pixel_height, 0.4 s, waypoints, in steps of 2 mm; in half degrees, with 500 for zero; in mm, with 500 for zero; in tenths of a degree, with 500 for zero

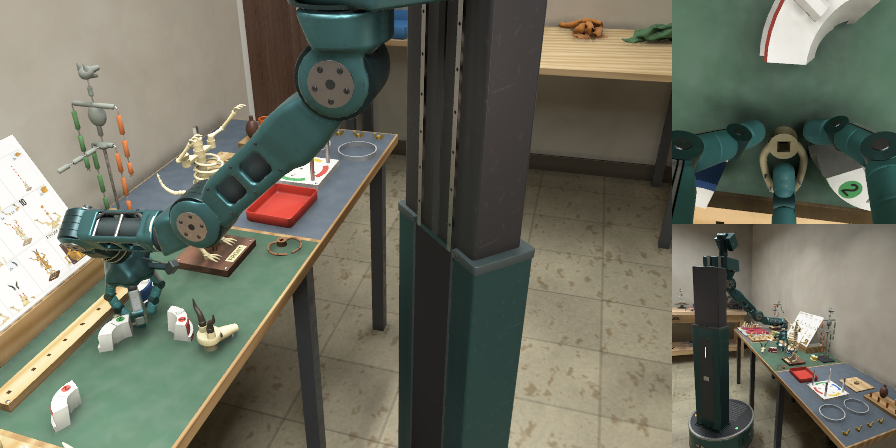R -429 793 1041, 0 100 -1, -64 0 -77, 36, tips 0 -26 152, 23 13 153, -23 13 152. Base. Camera 1592, -2 50 87, 100 4 0

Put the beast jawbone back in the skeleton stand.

R139314398500500500494t500504500i496497500m503499500 B500500500
